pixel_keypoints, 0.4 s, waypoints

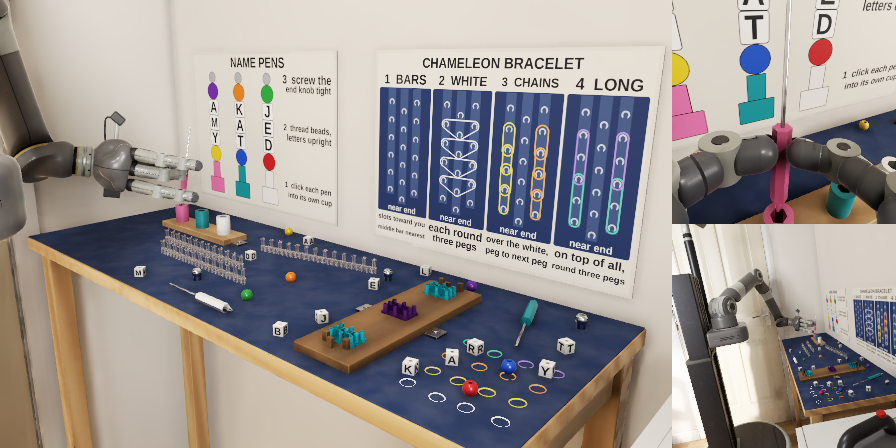R -307 -106 1240, 92 7 38, 35 25 -90, 5, tips 0 -16 158, 30 101 173, 0 12 160, -30 101 173. Base. Camera 336, 0 -97 -26

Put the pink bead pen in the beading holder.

R286421502346430499348432504t500502499i500500500m500496498r500500500 B500500500
